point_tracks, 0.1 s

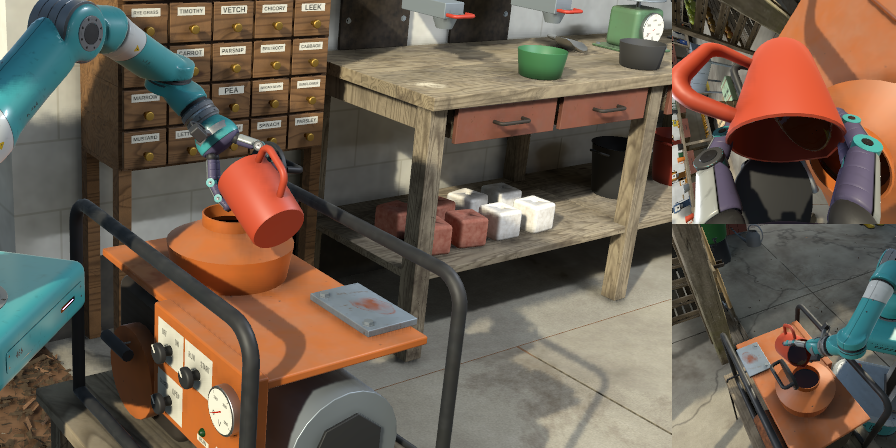R -140 -67 1664, 60 79 -9, -78 61 16, 94, tips 0 -54 124, 10 53 124, -10 56 124. Camera 700, 7 -94 -34
0: (206.6, 124.5, 1.675)
1: (276.6, 160.6, 1.655)
2: (223.2, 203.2, 1.674)
3: (0.000, -0.054, 0.124)
4: (0.010, 0.053, 0.124)
5: (-0.010, 0.056, 0.124)

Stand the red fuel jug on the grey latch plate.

0: (204.9, 125.0, 1.679)
1: (271.9, 161.7, 1.658)
2: (226.5, 200.1, 1.673)
3: (0.000, -0.034, 0.127)
4: (0.010, 0.023, 0.125)
5: (-0.010, 0.037, 0.127)
